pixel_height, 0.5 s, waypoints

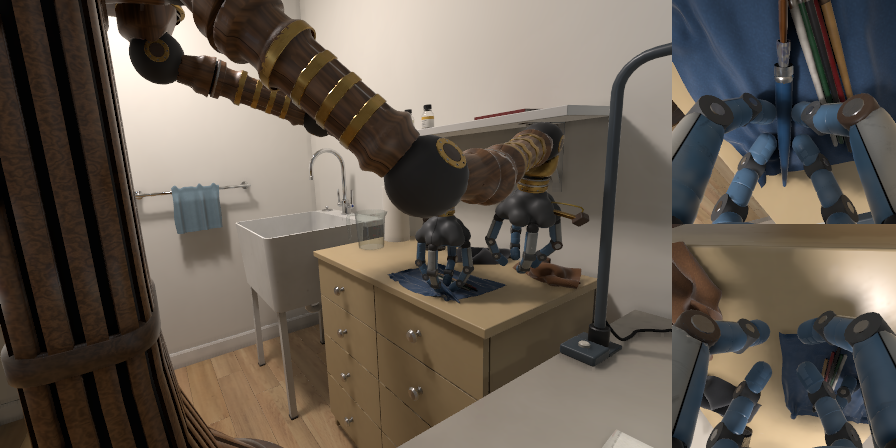R 425 265 790, -1 97 23, -96 -8 27, 44, tips 0 -32 179, 31 0 178, 0 32 178, -32 0 179. L 255 328 834, -1 100 0, 64 0 77, 28, tips 0 24 179, 24 0 179, 0 -24 179, -26 0 179. Base. Camera 494, -1 18 98, 100 7 0

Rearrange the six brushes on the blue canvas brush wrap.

R518259229500500500499t500500500i500500500m500500500r500500500 L442282166500500500489t500496499i494499499m500507499r506500499 B500500500
